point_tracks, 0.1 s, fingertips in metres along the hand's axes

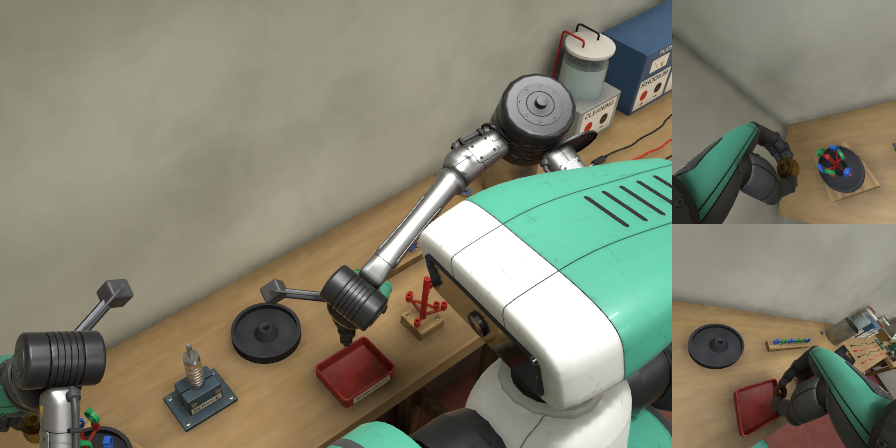R 18 152 1140, -1 71 70, 13 -69 71, 7, tips 16 31 124, 15 61 125, 6 45 62, -10 43 55, -22 42 51. L -334 219 879, 0 71 70, 91 29 -29, 22, tips 15 -26 124, 24 -63 125, 6 -65 125, -10 -43 56, -22 -42 51. Base. Camera 1020, -1 -72 -70
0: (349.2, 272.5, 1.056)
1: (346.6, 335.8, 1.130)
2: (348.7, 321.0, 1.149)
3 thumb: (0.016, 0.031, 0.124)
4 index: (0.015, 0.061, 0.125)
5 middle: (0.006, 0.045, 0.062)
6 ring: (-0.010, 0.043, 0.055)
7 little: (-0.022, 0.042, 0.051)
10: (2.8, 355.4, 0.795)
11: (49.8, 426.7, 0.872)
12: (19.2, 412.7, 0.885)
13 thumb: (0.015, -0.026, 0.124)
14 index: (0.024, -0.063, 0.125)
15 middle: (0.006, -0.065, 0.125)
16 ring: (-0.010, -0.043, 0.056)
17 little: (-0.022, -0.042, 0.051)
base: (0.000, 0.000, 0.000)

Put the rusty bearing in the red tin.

0: (352.7, 286.4, 1.078)
1: (350.7, 345.8, 1.155)
2: (352.5, 335.0, 1.169)
3 thumb: (0.017, 0.046, 0.120)
4 index: (0.017, 0.046, 0.121)
5 middle: (0.006, 0.045, 0.063)
6 ring: (-0.010, 0.042, 0.056)
7 little: (-0.021, 0.041, 0.052)
10: (2.6, 355.0, 0.795)
11: (44.3, 423.9, 0.875)
12: (24.2, 414.7, 0.883)
13 thumb: (0.015, -0.043, 0.119)
14 index: (0.023, -0.056, 0.123)
15 middle: (0.006, -0.055, 0.121)
16 ring: (-0.010, -0.042, 0.056)
